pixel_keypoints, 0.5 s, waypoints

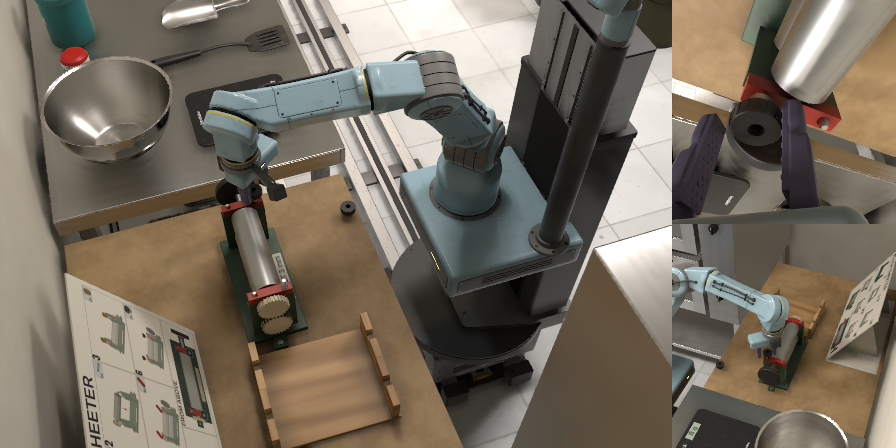R -158 -51 1364, 3 61 79, -55 67 -50, 41. Camera 1197, -2 -61 -79

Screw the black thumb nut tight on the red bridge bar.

R415388500414440500430473499
